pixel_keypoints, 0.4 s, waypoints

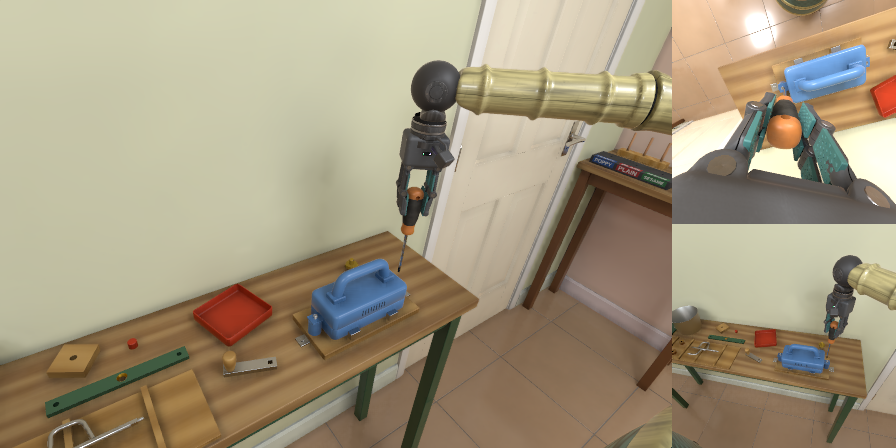R 159 -45 814, -7 85 53, -100 -5 -6, 32. Base. Camera 1514, 7 -84 -53

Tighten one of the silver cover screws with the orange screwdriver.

R585383498585466498564464499 B500500500
